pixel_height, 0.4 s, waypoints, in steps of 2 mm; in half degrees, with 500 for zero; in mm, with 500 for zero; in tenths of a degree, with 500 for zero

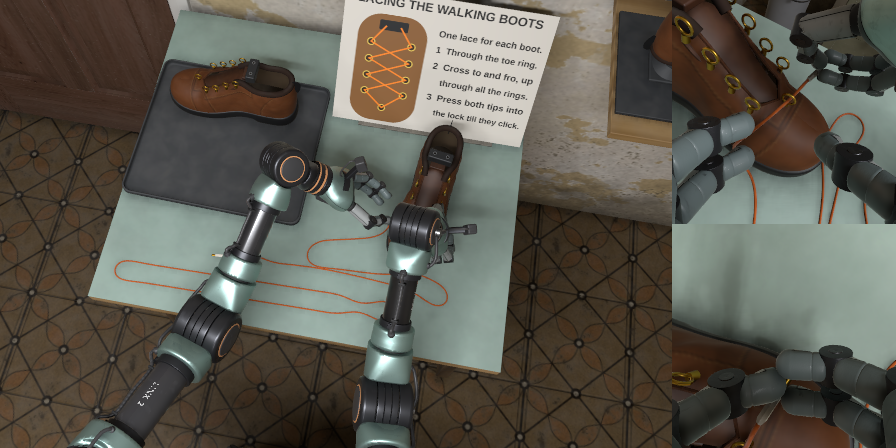R 226 1295 480, 36 89 26, 7 25 -97, 0, tips 0 -8 129, 12 4 130, -12 5 131. L 101 1247 520, 77 63 -9, 10 -26 -96, 36, tips 0 27 146, 12 -26 146, -12 -26 147. Base. Camera 2144, 1 93 36, 100 -1 0

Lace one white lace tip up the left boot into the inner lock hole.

R446232430506497499501t500501500i500500501m500498499 L392208451510501509501t500500500i500500500m500500500 B500500500
